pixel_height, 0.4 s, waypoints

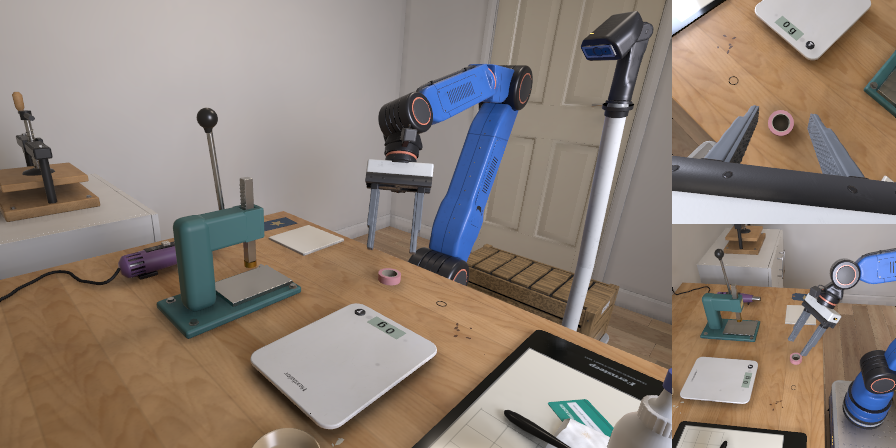R 116 308 728, -11 83 -54, -98 -1 19, 70. Camera 380, 1 34 94, 100 -3 0

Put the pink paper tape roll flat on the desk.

R393218117500500500500
